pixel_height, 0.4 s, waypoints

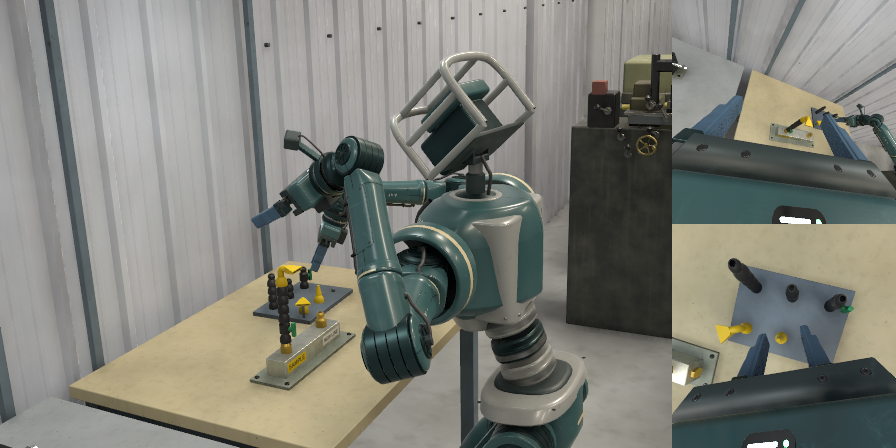R -87 677 2010, -42 91 1, 1 0 100, 44. L -114 343 1352, -66 46 60, 54 -28 80, 110. Base. Camera 790, -1 27 96, 100 5 0

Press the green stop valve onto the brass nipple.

R312255099496443519500 L279202447 B500500500
